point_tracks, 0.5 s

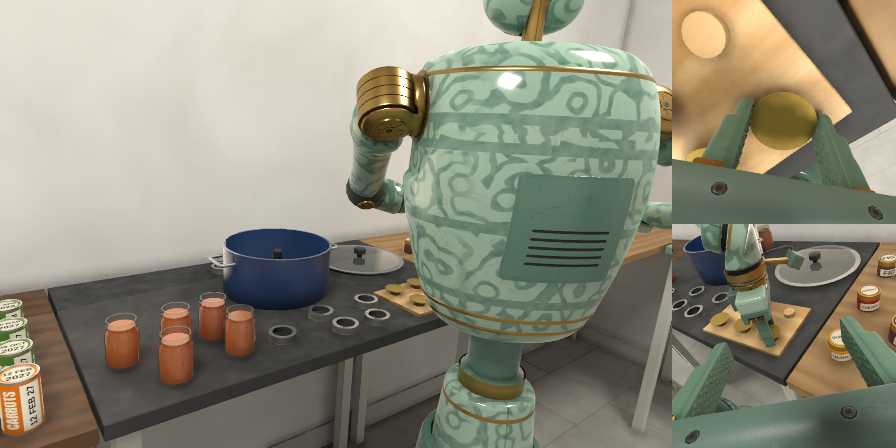R 545 15 1239, -94 17 30, 26 -23 94, 90. L 325 160 1277, -6 97 25, 97 12 -23, 50. Base. Camera 479, 6 -97 -25
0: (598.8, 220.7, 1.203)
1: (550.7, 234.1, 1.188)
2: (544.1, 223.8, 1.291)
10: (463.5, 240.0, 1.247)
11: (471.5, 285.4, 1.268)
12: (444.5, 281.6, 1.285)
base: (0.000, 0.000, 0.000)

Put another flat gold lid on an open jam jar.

10: (464.5, 234.9, 1.242)
11: (470.4, 280.2, 1.265)
12: (447.2, 276.9, 1.279)
